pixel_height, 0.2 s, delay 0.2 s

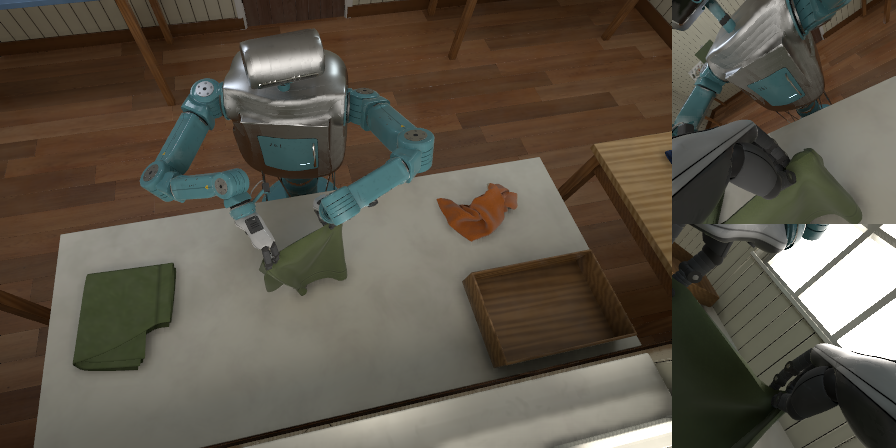R -149 937 359, 11 92 -39, 52 -38 -76, 0, tips 15 42 123, 27 52 125, 3 56 125. L 10 937 469, 13 98 -16, 55 -21 -81, 1, tips 14 -41 123, 19 -58 125, 4 -57 125. Base. Camera 1208, 2 89 45, 100 -3 0

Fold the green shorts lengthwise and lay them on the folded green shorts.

R279263271493481496500t504527486i492484492m501491496 L332218271497480498499t505474487i501520491m500509496 B500500500
